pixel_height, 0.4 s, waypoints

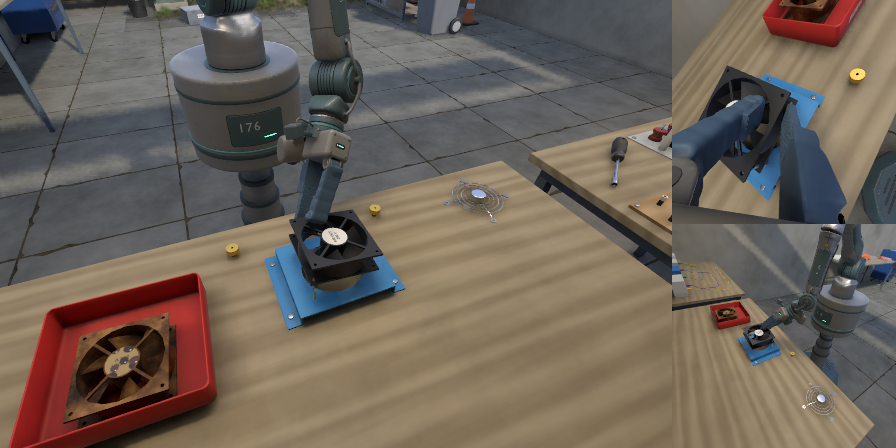R -51 410 453, -22 70 -68, -56 48 67, 26. Camera 503, 0 68 73, 100 -1 0

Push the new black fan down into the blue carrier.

R305205117499507502500
